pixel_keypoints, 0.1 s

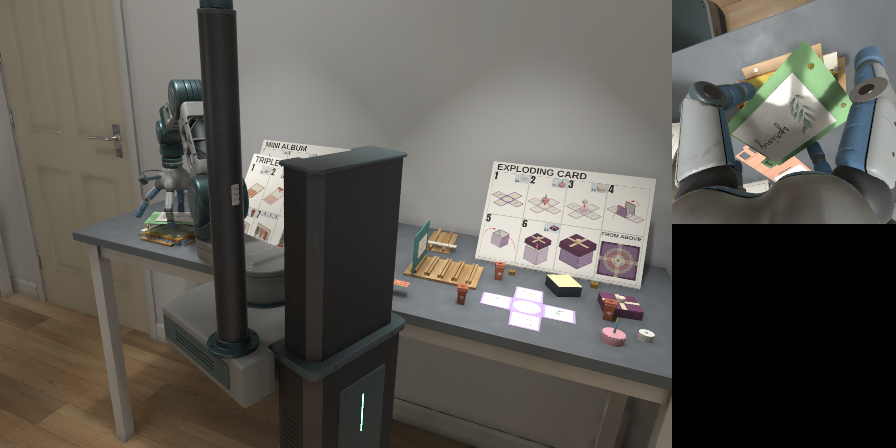R -496 -23 1487, -5 94 34, -7 -34 94, 107, tips 0 -61 158, 111 0 148, 0 64 158, -111 0 148. Base. Camera 557, 3 -94 -33

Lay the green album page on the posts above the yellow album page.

R339434500330498506352482494t500503500i500500500m500495500r500500500 B500500500
